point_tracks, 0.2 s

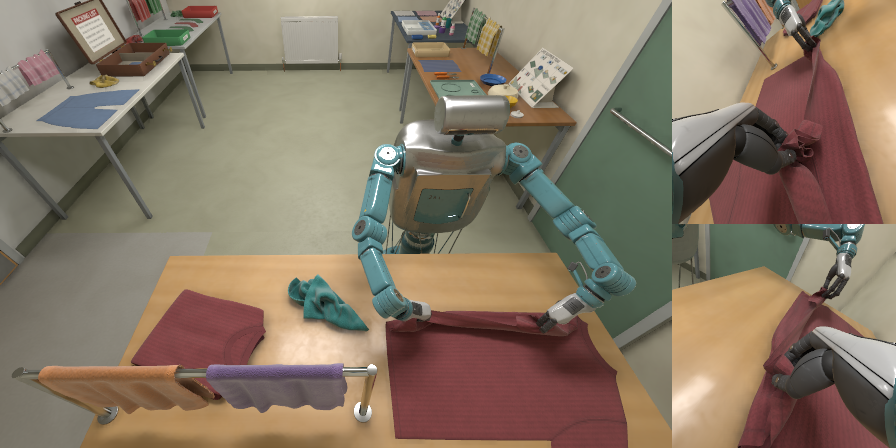R 250 299 997, 2 50 87, 100 5 -4, 0, tips 16 41 122, 21 57 124, 4 56 124. L 638 304 935, -2 66 75, 87 -36 34, 1, tips 16 -42 122, 21 -58 125, 4 -58 124. Base. Camera 1793, -1 -70 -72
0: (420.1, 305.0, 0.893)
1: (408.7, 314.5, 0.998)
2: (414.9, 314.8, 0.997)
3: (0.016, 0.041, 0.122)
4: (0.021, 0.057, 0.124)
5: (0.004, 0.056, 0.124)
10: (566.5, 304.5, 0.845)
11: (545.8, 320.9, 0.938)
12: (541.3, 324.2, 0.931)
13: (0.016, -0.042, 0.122)
14: (0.021, -0.058, 0.125)
15: (0.004, -0.058, 0.124)
base: (0.000, 0.000, 0.000)

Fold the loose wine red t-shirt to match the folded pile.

0: (420.0, 300.6, 0.894)
1: (408.6, 309.3, 1.001)
2: (414.8, 309.6, 1.000)
3: (0.017, 0.054, 0.117)
4: (0.020, 0.048, 0.121)
5: (0.005, 0.052, 0.123)
10: (567.2, 296.2, 0.844)
11: (544.9, 312.1, 0.940)
12: (540.7, 315.1, 0.934)
13: (0.017, -0.054, 0.118)
14: (0.021, -0.049, 0.121)
15: (0.004, -0.056, 0.123)
